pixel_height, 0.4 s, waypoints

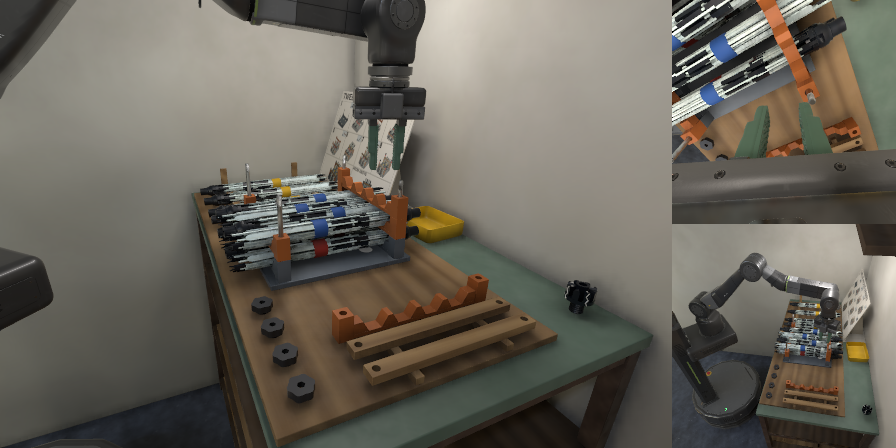R 84 141 639, 0 100 0, 100 0 4, 28. Base. Camera 343, 0 37 93, 100 -1 0

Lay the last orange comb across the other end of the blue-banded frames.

R389200172500585499500 B500500500
